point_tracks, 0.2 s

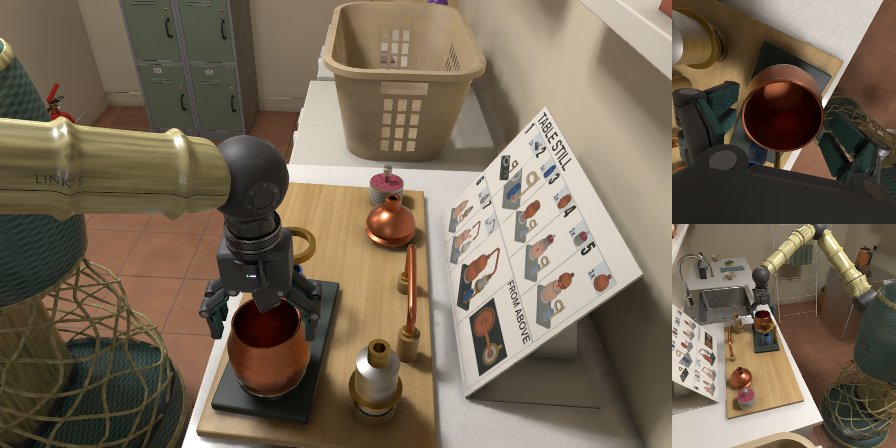R -93 132 657, 0 78 63, -100 -2 2, 107. Camera 647, 1 -78 -63
0: (255.9, 256.3, 0.581)
1: (312.8, 324.1, 0.656)
2: (216.6, 322.1, 0.658)

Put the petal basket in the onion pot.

0: (255.9, 254.5, 0.580)
1: (312.9, 322.8, 0.654)
2: (216.4, 320.7, 0.656)
